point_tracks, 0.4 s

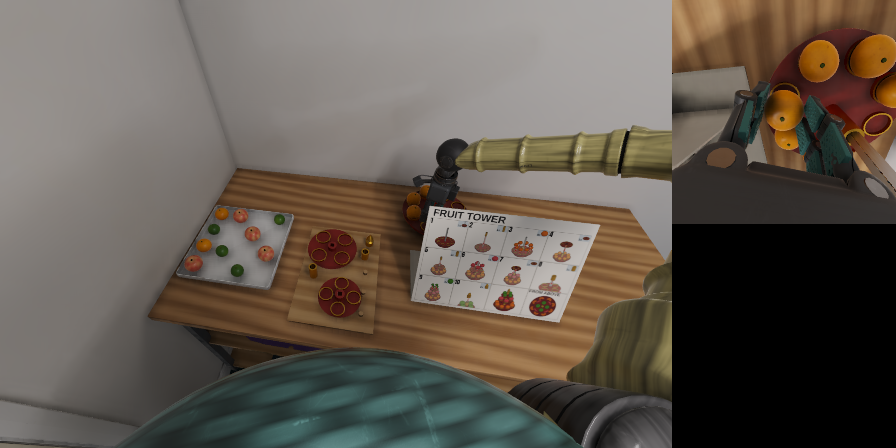R 314 -34 934, 0 65 76, 52 -65 56, 45. Base. Head -13 50. Camera 812, 0 -65 -76
0: (440.5, 185.3, 0.843)
1: (426.8, 219.0, 0.916)
2: (433.4, 206.5, 0.953)
base: (0.000, 0.000, 0.000)
head: (-0.220, 0.867)

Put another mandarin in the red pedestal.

0: (439.7, 190.0, 0.859)
1: (426.6, 222.4, 0.933)
2: (432.7, 210.7, 0.967)
